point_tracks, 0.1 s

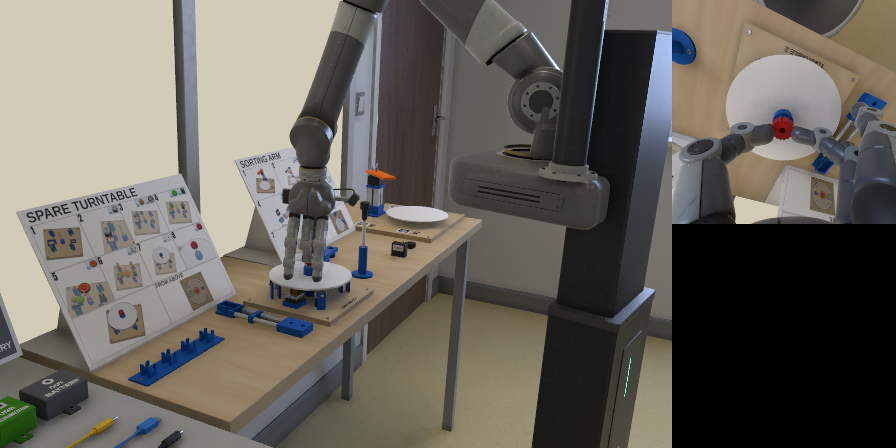R -55 74 1438, -3 96 28, -15 27 -95, 20, tips 0 -24 158, 30 96 176, 0 19 160, -30 95 176. Base. Camera 1356, 3 -96 -27
0: (311.2, 203.8, 1.405)
1: (311.8, 253.5, 1.457)
2: (308.5, 259.3, 1.419)
3: (0.000, -0.024, 0.158)
4: (0.030, 0.096, 0.176)
5: (0.000, 0.019, 0.160)
6: (-0.030, 0.095, 0.176)
base: (0.000, 0.000, 0.000)

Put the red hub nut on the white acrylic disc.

0: (310.1, 204.2, 1.406)
1: (312.9, 255.2, 1.449)
2: (305.8, 258.1, 1.429)
3: (0.000, -0.009, 0.150)
5: (0.000, -0.004, 0.147)
